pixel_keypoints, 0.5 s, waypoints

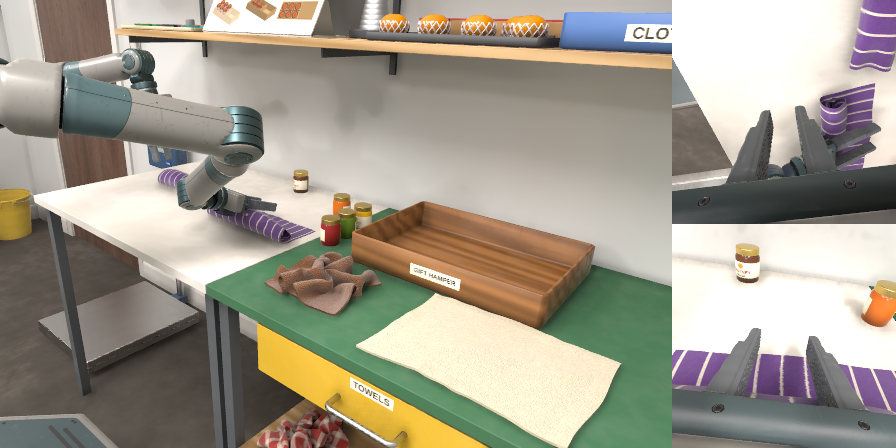R -209 -57 1505, 60 8 80, 76 26 -59, 55. L -486 -190 1446, 21 97 16, 66 -26 71, 28. Base. Camera 529, 3 -93 -36

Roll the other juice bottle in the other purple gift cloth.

R400462506423465506440474506 L316334500 B500500500
